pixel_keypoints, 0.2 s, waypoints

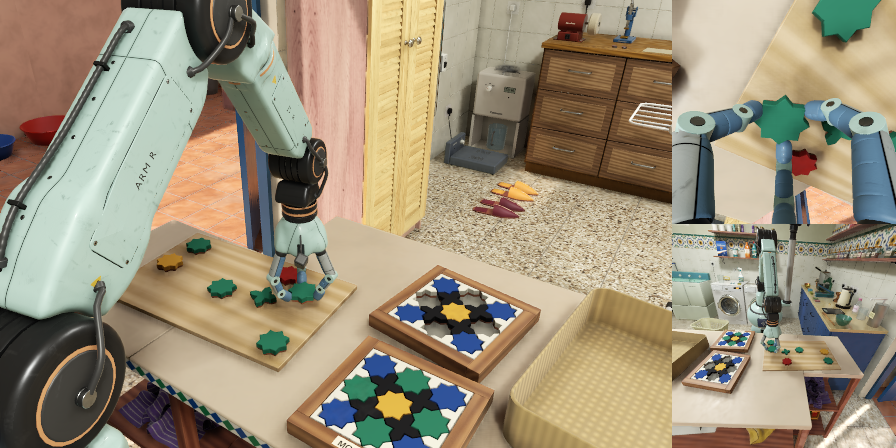R -61 116 1005, 0 88 48, -90 -21 38, 45, tips 0 -31 146, 26 15 146, -26 15 146. Base. Camera 641, 0 -88 -48

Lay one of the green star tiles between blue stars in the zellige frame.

R488497495500589499475580493t500503499i497498499m504497499 B500500500
